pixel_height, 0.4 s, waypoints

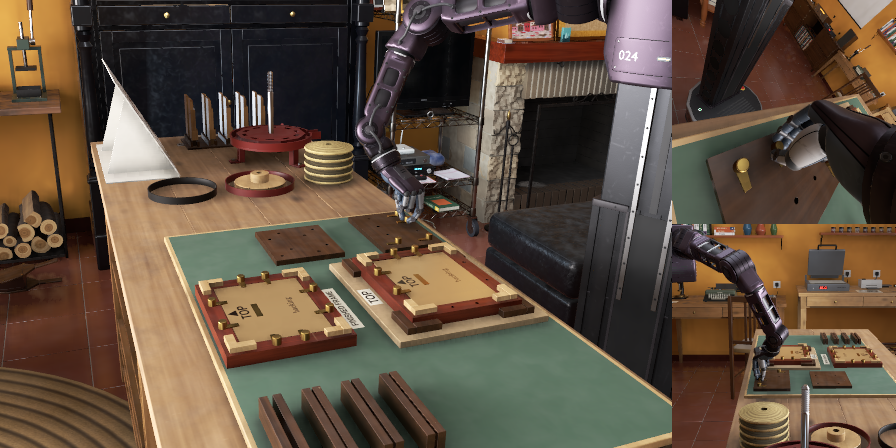R 167 530 1465, 0 100 0, 81 0 -59, 7, tips 13 27 105, 20 47 105, 6 46 105, -8 35 50, -18 34 45. Base. Camera 568, 1 35 94, 100 -2 0

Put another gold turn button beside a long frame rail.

R410203071500500500493t501508497i499496498m500495498r499501499l500501499 B500500500
